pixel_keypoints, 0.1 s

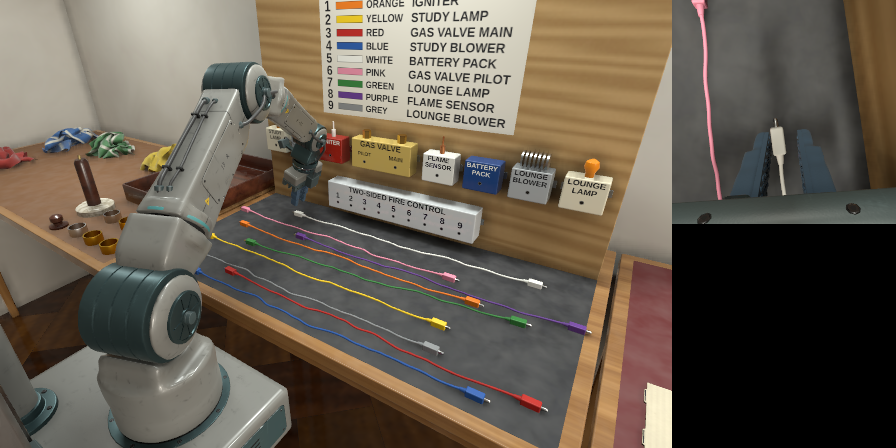R -109 -74 1186, -19 68 71, 61 -48 63, 22. Base. Camera 528, -3 -89 -46

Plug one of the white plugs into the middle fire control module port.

R467416501457469501466459501 B500500500
